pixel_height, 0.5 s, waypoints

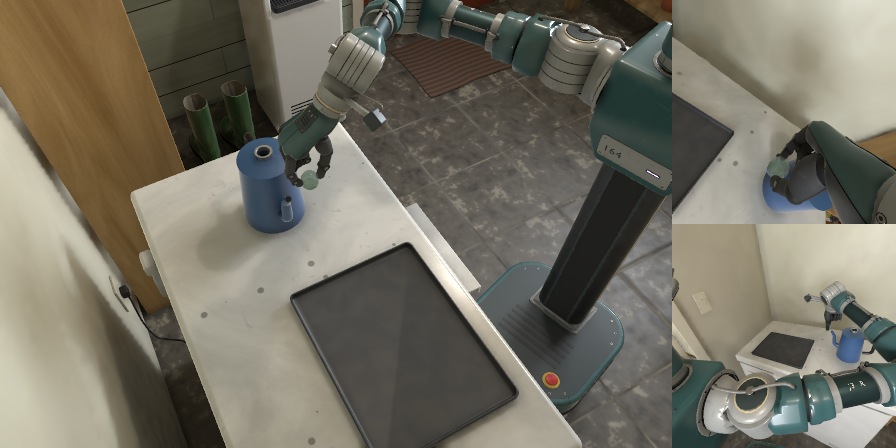R -79 759 667, 0 100 0, -90 0 -43, 15, tips 15 25 124, 16 65 125, 7 45 63, -10 43 56, -22 42 51. Base. Camera 966, -3 80 60, 100 4 0

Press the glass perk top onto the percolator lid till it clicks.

R263138223500511500485t503532489i504471488m500500500r500500500l500500500
